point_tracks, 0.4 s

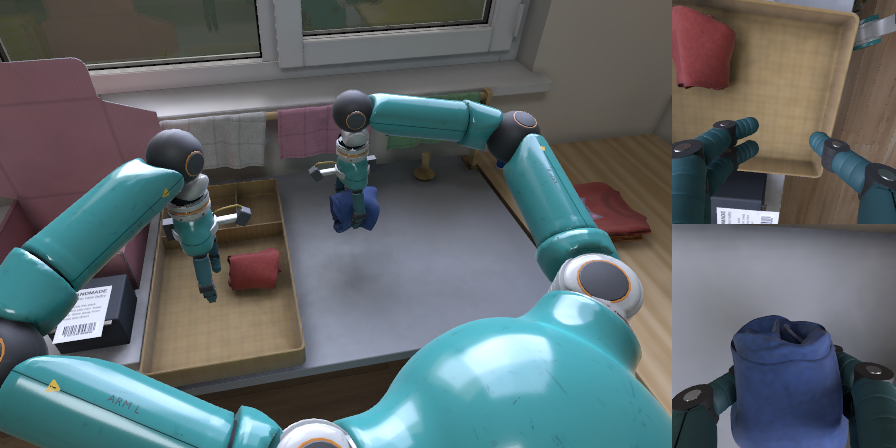R 33 -19 954, 1 75 66, -29 -63 72, 26, tips 0 -22 146, 12 20 146, -12 21 146. L -206 90 755, 1 76 65, 25 63 -73, 45, tips 0 31 146, 12 -30 147, -12 -30 147. Base. Camera 721, 0 -76 -65
0: (351.3, 165.4, 0.875)
1: (354.3, 220.8, 0.937)
2: (347.4, 207.1, 0.970)
3: (0.000, -0.022, 0.146)
4: (0.012, 0.020, 0.146)
5: (-0.012, 0.021, 0.146)
10: (193.3, 222.7, 0.676)
11: (209.9, 293.1, 0.731)
12: (207.8, 264.5, 0.778)
13: (0.000, 0.031, 0.146)
14: (0.012, -0.030, 0.147)
15: (-0.012, -0.030, 0.147)
base: (0.000, 0.000, 0.000)

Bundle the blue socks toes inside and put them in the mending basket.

0: (327.9, 180.1, 0.837)
1: (332.3, 236.6, 0.900)
2: (326.4, 222.3, 0.933)
3: (0.000, -0.021, 0.145)
5: (-0.012, 0.020, 0.146)
10: (169.3, 223.1, 0.665)
11: (188.8, 294.5, 0.720)
12: (185.9, 265.6, 0.767)
13: (0.000, 0.032, 0.146)
14: (0.012, -0.031, 0.147)
15: (-0.012, -0.031, 0.147)
